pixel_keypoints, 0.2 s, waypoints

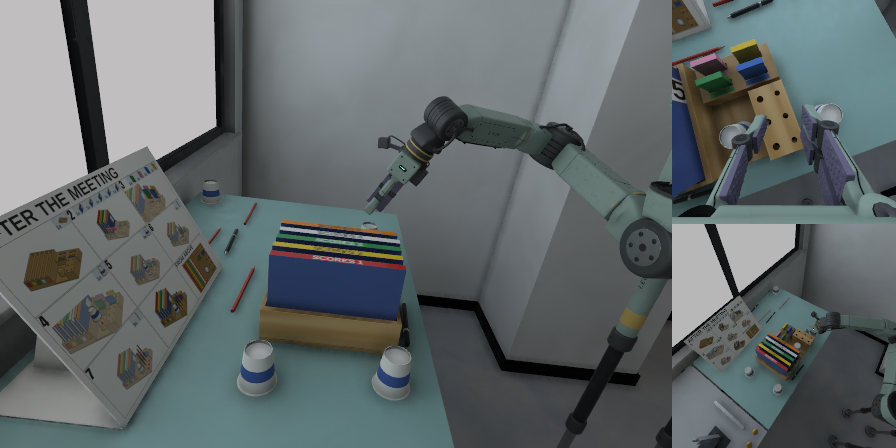R 92 -48 927, -54 69 48, 38 -31 87, 42. Base. Camera 1269, 10 -91 -41

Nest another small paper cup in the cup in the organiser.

R568414520533478510542464526 B499500500
